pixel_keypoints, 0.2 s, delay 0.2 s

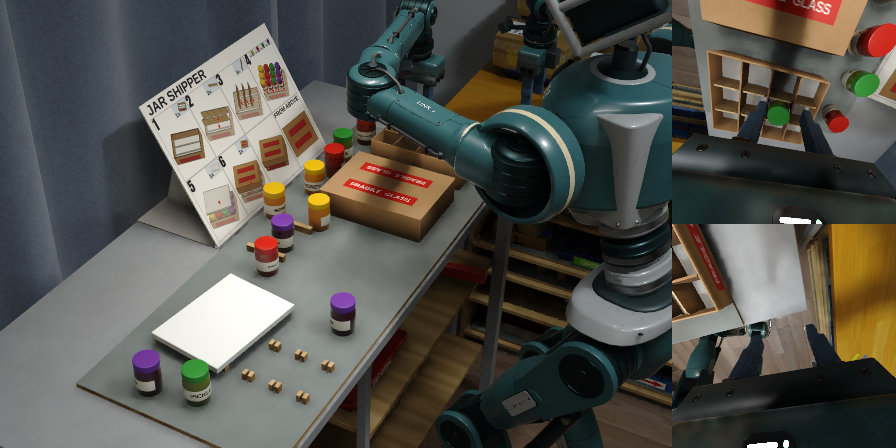R 418 -275 2117, 0 82 58, 51 -50 70, 60. L 158 -236 2032, 0 81 58, -87 -29 41, 47. Base. Camera 1120, 0 -82 -58

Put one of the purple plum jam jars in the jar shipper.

R700230500 L551275464533350466566362465 B500500500
